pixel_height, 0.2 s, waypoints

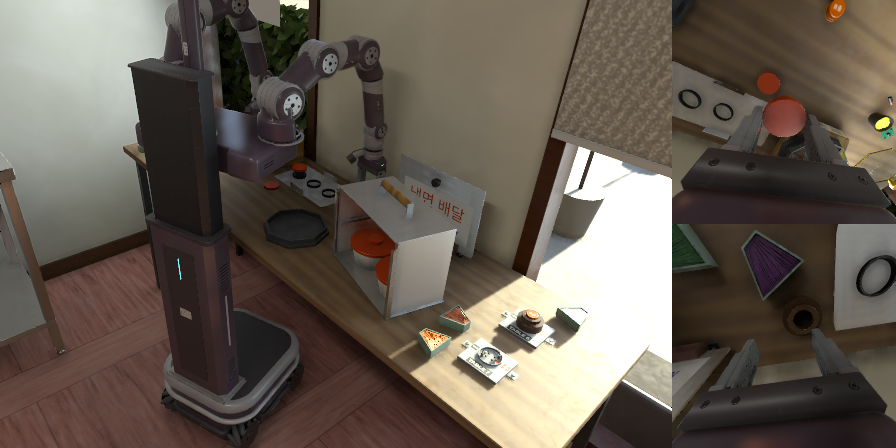R 159 864 1631, 0 100 0, -66 -1 75, 75. L -235 757 1786, -1 100 1, -83 -1 56, 58. Base. Camera 946, 2 53 85, 100 -5 0

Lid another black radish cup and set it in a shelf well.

R369187082 L272140188499519499490 B500500500
